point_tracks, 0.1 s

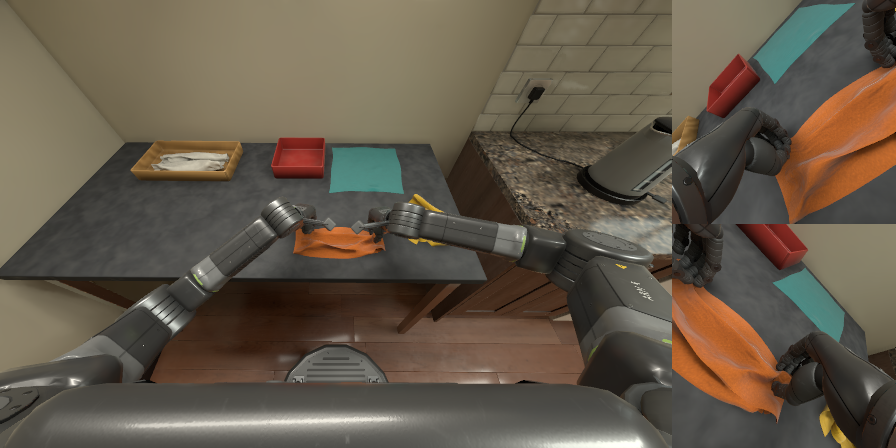R 120 32 701, 0 61 79, -17 -78 60, 17, tips 15 27 125, 21 59 126, 4 60 126, -12 62 122, -27 63 109. L -84 22 710, 0 60 80, -18 79 -59, 0, tips 16 -48 118, 21 -60 124, 4 -58 123, -13 -60 122, -27 -61 109. Base. Head 0 53. Camera 593, 0 -60 -80
0: (379.4, 207.9, 0.605)
1: (375.0, 238.3, 0.689)
2: (371.8, 228.6, 0.712)
3: (0.015, 0.027, 0.125)
4: (0.021, 0.059, 0.126)
5: (0.004, 0.060, 0.126)
6: (-0.012, 0.062, 0.122)
7: (-0.027, 0.063, 0.109)
10: (304.1, 205.0, 0.614)
11: (307.6, 232.7, 0.704)
12: (309.2, 227.6, 0.716)
13: (0.016, -0.048, 0.118)
14: (0.021, -0.060, 0.124)
15: (0.004, -0.058, 0.123)
16: (-0.013, -0.060, 0.122)
17: (-0.027, -0.061, 0.109)
base: (0.000, 0.000, 0.000)
head: (0.000, 0.918)

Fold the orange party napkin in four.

0: (379.2, 209.1, 0.609)
1: (374.5, 237.8, 0.696)
2: (372.2, 231.1, 0.712)
3: (0.015, 0.033, 0.125)
4: (0.021, 0.052, 0.126)
5: (0.004, 0.054, 0.126)
6: (-0.012, 0.057, 0.122)
7: (-0.027, 0.058, 0.109)
10: (304.4, 206.0, 0.618)
11: (307.8, 233.7, 0.707)
12: (309.3, 228.6, 0.719)
13: (0.018, -0.065, 0.109)
14: (0.020, -0.044, 0.118)
15: (0.004, -0.053, 0.121)
16: (-0.013, -0.058, 0.122)
17: (-0.027, -0.058, 0.109)
